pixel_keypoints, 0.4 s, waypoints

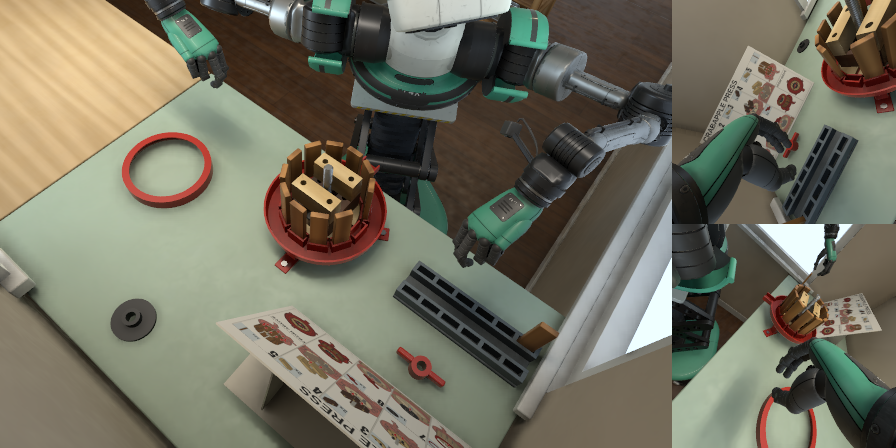R -263 -311 969, -6 50 87, 77 58 -28, 21, tips 15 28 124, 23 64 125, 6 65 126, -10 40 66, -22 39 60. L 238 47 784, 2 65 76, 90 -34 27, 25, tips 14 -27 124, 24 -67 125, 6 -67 125, -10 -40 66, -21 -39 59. Base. Camera 895, 6 -49 -87

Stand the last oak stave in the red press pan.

R363203500367269501382285499t500500500i500500500r500500500l500500500 L736582460720625473709651466t500500500i500500500m501500499r500500500l500500500 B500500500
